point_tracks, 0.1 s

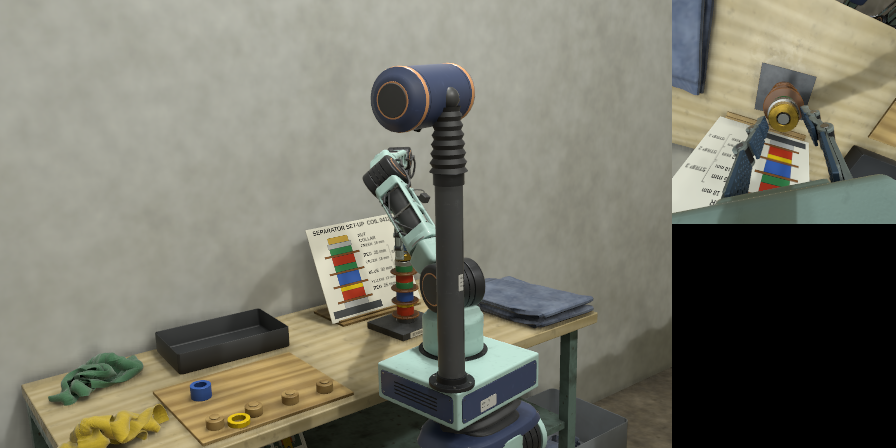R 202 79 2188, 5 97 22, -36 22 -90, 59. Base. Camera 1674, -5 -97 -22
0: (400.4, 210.3, 2.161)
1: (405.4, 245.7, 2.223)
2: (398.1, 252.4, 2.152)
base: (0.000, 0.000, 0.000)

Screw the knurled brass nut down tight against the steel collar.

0: (400.4, 210.2, 2.162)
1: (399.4, 245.8, 2.226)
2: (404.4, 252.2, 2.149)
